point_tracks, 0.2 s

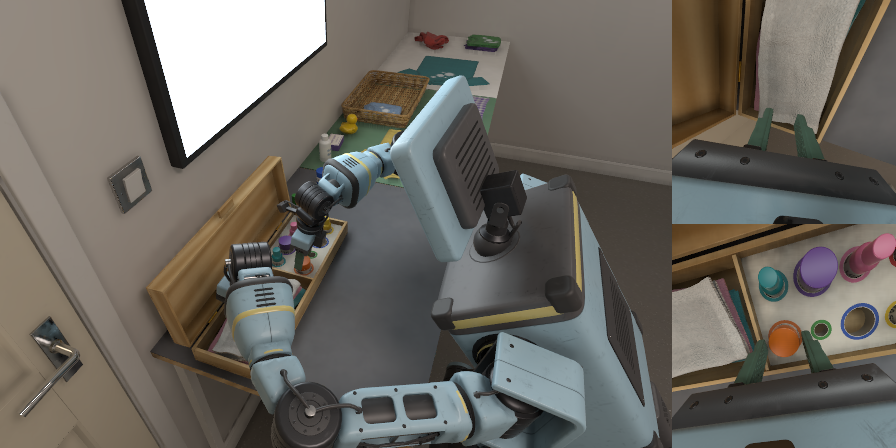R -88 91 1187, -18 71 68, 35 -60 72, 48. L -204 213 970, -21 69 69, 91 39 -11, 31. Base. Camera 899, -2 -77 -64
0: (308.2, 225.6, 1.105)
1: (296.8, 265.6, 1.162)
2: (307.0, 248.9, 1.211)
10: (246.0, 287.9, 0.887)
11: (252.3, 324.9, 0.968)
12: (231.7, 315.2, 0.973)
base: (0.000, 0.000, 0.000)

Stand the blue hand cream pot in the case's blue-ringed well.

0: (308.1, 218.8, 1.092)
1: (296.5, 259.6, 1.150)
2: (307.0, 243.0, 1.198)
10: (245.9, 287.9, 0.887)
11: (252.3, 324.9, 0.967)
12: (231.6, 315.3, 0.973)
